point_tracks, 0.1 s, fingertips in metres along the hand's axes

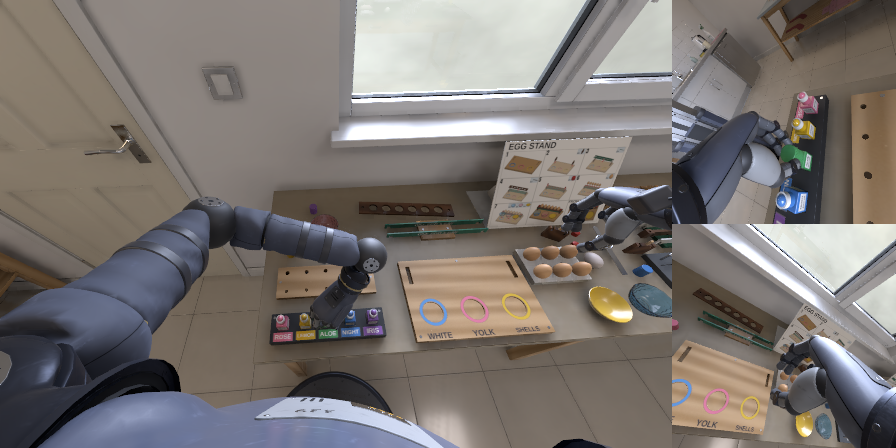R 436 21 441, 0 61 79, 16 -78 60, 29, tips 15 25 124, 23 69 125, 6 69 125, -10 40 66, -22 39 59. L -22 228 622, 0 61 79, 76 -51 40, 17, tips 23 -31 124, 24 -66 125, 5 -60 124, -11 -43 56, -22 -42 51. Base. Head 9 53. Camera 1505, 0 -61 -79
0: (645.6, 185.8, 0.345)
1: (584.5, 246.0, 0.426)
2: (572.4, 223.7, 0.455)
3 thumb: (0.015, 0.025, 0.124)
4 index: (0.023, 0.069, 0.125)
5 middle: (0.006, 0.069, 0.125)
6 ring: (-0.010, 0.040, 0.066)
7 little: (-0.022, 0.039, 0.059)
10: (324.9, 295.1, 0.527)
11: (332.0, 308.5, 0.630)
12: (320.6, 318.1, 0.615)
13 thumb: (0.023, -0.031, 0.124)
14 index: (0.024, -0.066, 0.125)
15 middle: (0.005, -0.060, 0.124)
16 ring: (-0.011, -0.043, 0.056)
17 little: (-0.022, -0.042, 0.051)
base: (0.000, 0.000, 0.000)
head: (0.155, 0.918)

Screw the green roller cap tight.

0: (645.3, 185.7, 0.345)
1: (584.2, 246.0, 0.426)
2: (572.2, 223.7, 0.455)
7 little: (-0.021, 0.039, 0.059)
10: (324.4, 294.8, 0.526)
11: (331.9, 308.0, 0.628)
12: (320.0, 318.1, 0.613)
13 thumb: (0.024, -0.029, 0.124)
14 index: (0.024, -0.068, 0.125)
15 middle: (0.006, -0.062, 0.124)
17 little: (-0.021, -0.042, 0.051)
